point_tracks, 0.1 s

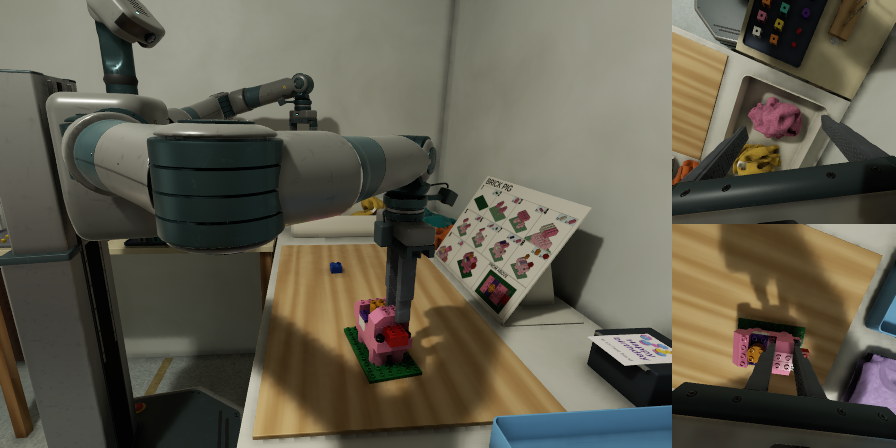R 107 148 629, -2 96 28, 25 27 -93, 30. L -128 -269 1410, -2 96 28, -59 -23 77, 128. Base. Camera 429, 2 -96 -28
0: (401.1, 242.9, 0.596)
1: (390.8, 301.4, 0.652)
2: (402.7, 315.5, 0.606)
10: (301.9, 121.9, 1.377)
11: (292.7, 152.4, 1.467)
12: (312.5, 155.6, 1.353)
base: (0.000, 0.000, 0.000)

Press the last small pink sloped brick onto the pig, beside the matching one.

0: (401.1, 243.9, 0.597)
1: (392.1, 303.7, 0.648)
2: (401.1, 314.6, 0.612)
10: (301.9, 121.8, 1.377)
11: (292.7, 152.3, 1.467)
12: (312.5, 155.4, 1.353)
